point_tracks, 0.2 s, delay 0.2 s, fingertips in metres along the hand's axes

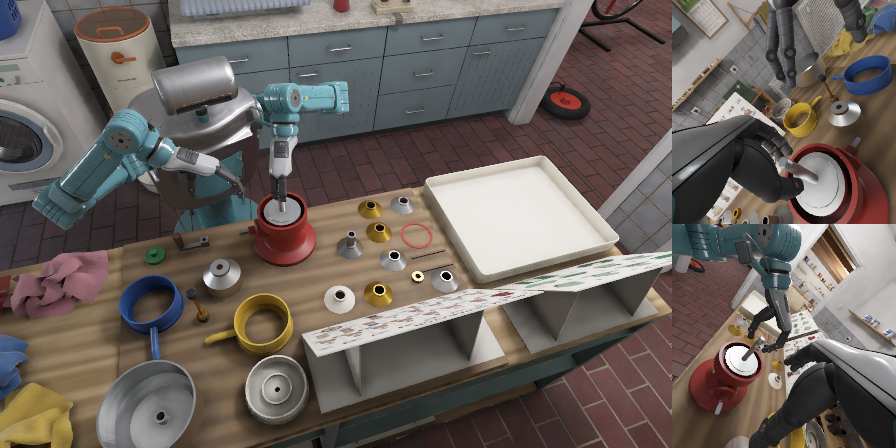R -279 -75 897, 13 61 78, 99 -4 -14, 96, tips 15 -12 123, 21 106 124, 4 106 125. L -142 -90 985, -5 61 79, -5 -79 61, 34, tips 15 -22 124, 24 -71 125, 6 -72 126. Base. Camera 1767, 4 -61 -79
0: (193.8, 151.4, 0.803)
1: (191.8, 191.8, 0.905)
2: (239.1, 189.3, 0.889)
3 thumb: (0.015, -0.012, 0.123)
4 index: (0.021, 0.106, 0.124)
5 middle: (0.004, 0.106, 0.125)
10: (276.4, 152.4, 0.890)
11: (279.9, 180.2, 1.002)
12: (279.2, 195.8, 0.969)
13 thumb: (0.015, -0.022, 0.124)
14 index: (0.024, -0.071, 0.125)
15 middle: (0.006, -0.072, 0.126)
base: (0.000, 0.000, 0.000)

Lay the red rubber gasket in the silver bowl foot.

0: (193.9, 151.5, 0.803)
1: (191.9, 191.9, 0.904)
2: (239.2, 189.4, 0.889)
10: (275.2, 141.8, 0.865)
11: (278.9, 171.5, 0.976)
12: (278.2, 187.3, 0.943)
14 index: (0.024, -0.072, 0.125)
15 middle: (0.006, -0.071, 0.125)
